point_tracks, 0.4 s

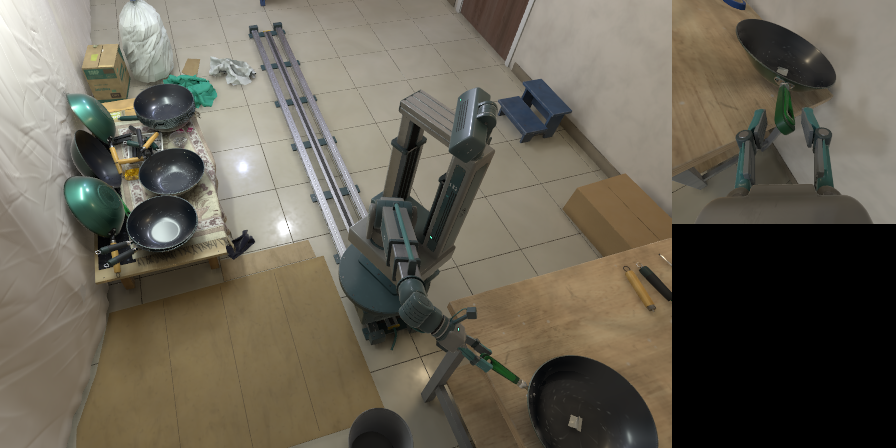R 397 359 1226, 81 58 3, -26 41 -87, 45. Base. Camera 1827, 5 -61 -79
0: (448.0, 332.0, 1.223)
1: (484.1, 350.0, 1.254)
2: (484.6, 366.3, 1.197)
base: (0.000, 0.000, 0.000)

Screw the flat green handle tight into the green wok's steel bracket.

0: (449.7, 333.2, 1.223)
1: (479.1, 360.9, 1.254)
2: (493.6, 357.4, 1.198)
